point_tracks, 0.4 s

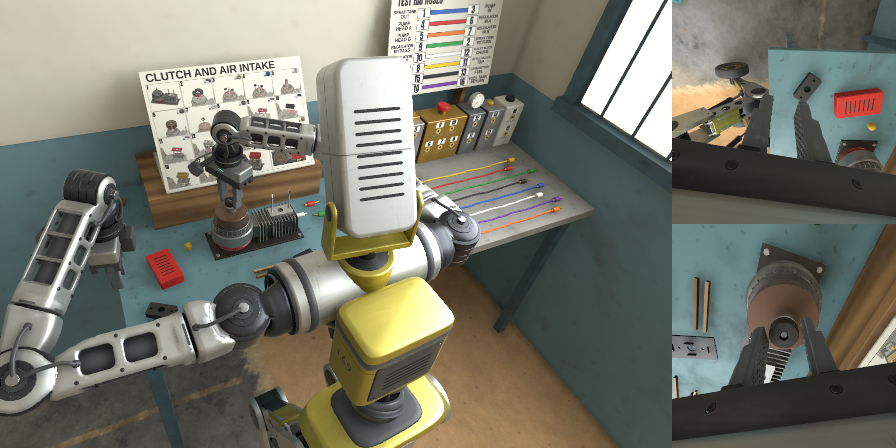R -263 -61 1173, -11 72 68, -82 -45 34, 34. L -410 98 884, -10 73 68, -25 -68 69, 23. Base. Camera 1696, 10 -72 -68
0: (227.2, 159.5, 1.091)
1: (237.6, 203.4, 1.163)
2: (221.4, 194.0, 1.182)
10: (102.3, 229.5, 0.803)
11: (118.0, 266.7, 0.899)
12: (116.3, 284.1, 0.870)
base: (0.000, 0.000, 0.000)

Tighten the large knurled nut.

0: (227.0, 159.3, 1.091)
1: (240.3, 197.2, 1.181)
2: (218.4, 200.1, 1.165)
10: (102.3, 229.4, 0.803)
11: (117.9, 266.6, 0.899)
12: (116.3, 283.9, 0.869)
